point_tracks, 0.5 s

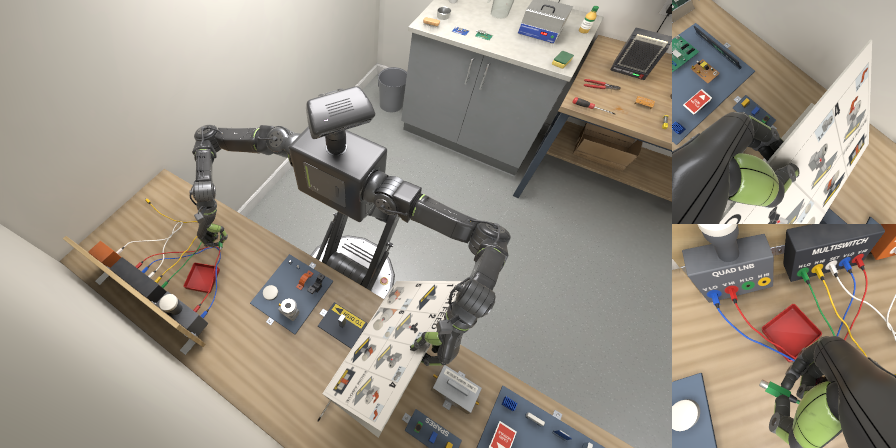R -416 73 1365, 55 63 55, -83 46 30, 0, tips 18 35 106, 18 57 108, 6 44 69, -10 41 62, -22 40 56. L 199 307 930, -63 24 74, -34 -94 1, 0, tips 22 -46 121, 23 -59 124, 6 -52 122, -10 -43 56, -22 -42 51. Base. Camera 1364, -5 -53 -85
0: (196.4, 222.2, 1.298)
1: (223.1, 241.7, 1.362)
2: (219.0, 244.2, 1.368)
3: (0.018, 0.035, 0.106)
4: (0.018, 0.057, 0.108)
5: (0.006, 0.044, 0.069)
6: (-0.010, 0.041, 0.062)
7: (-0.022, 0.040, 0.056)
10: (457.1, 346.7, 0.841)
11: (413.6, 342.6, 0.930)
12: (416.4, 350.2, 0.929)
13: (0.022, -0.046, 0.121)
14: (0.023, -0.059, 0.124)
15: (0.006, -0.052, 0.122)
16: (-0.010, -0.043, 0.056)
17: (-0.022, -0.042, 0.051)
base: (0.000, 0.000, 0.000)

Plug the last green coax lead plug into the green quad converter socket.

0: (184.7, 244.0, 1.305)
1: (205.1, 270.0, 1.352)
2: (202.2, 269.6, 1.365)
3: (0.019, 0.047, 0.100)
4: (0.021, 0.045, 0.100)
5: (0.006, 0.044, 0.070)
6: (-0.010, 0.041, 0.061)
7: (-0.021, 0.040, 0.056)
10: (457.3, 347.1, 0.841)
11: (413.7, 342.7, 0.929)
12: (416.4, 350.3, 0.929)
13: (0.018, -0.086, 0.087)
14: (0.019, -0.033, 0.110)
15: (0.004, -0.034, 0.110)
16: (-0.010, -0.044, 0.056)
17: (-0.021, -0.041, 0.052)
